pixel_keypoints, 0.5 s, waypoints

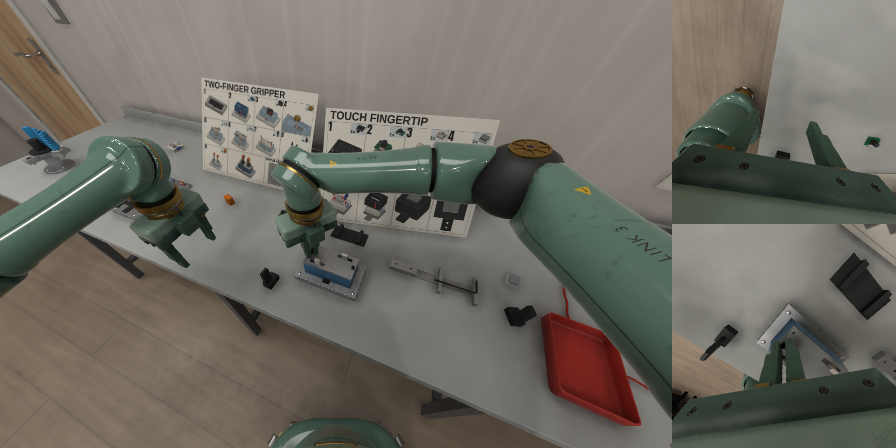R -57 61 522, 0 67 74, 86 -38 35, 7. L -300 51 491, 0 67 75, 38 -69 62, 66. Base. Head 0 48. Camera 502, 0 -67 -75

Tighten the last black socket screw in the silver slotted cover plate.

R470483504472535518478541488 L330475500 B500500500 E500500
